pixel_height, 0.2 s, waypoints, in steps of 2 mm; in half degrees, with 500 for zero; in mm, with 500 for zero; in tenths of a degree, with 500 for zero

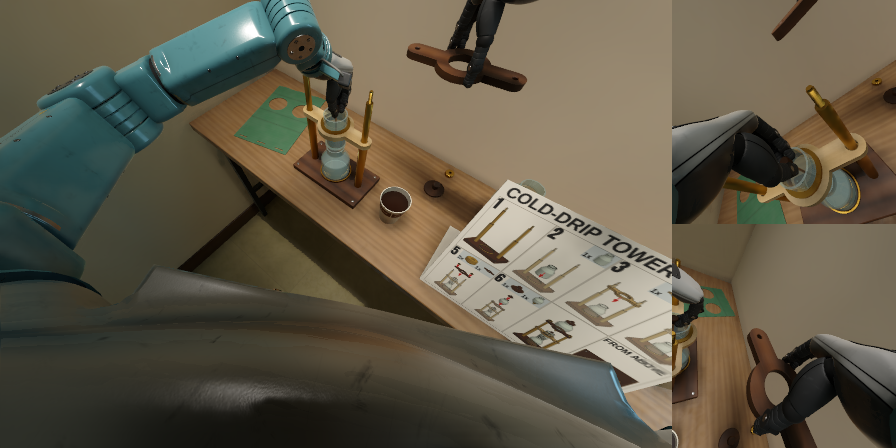R 223 228 431, 0 100 0, 1 0 100, 86, tips 15 -4 125, 21 98 127, 4 96 126. L 4 349 465, 0 100 1, -48 1 -88, 7, tips 15 -35 124, 21 -55 125, 4 -59 125. Base. Camera 1350, 0 90 44, 100 0 0

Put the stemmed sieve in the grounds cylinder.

R462060561500499500485t501519502i499494501m501492500 L337108501500500500508t500505500i500496500m500495500 B500500500
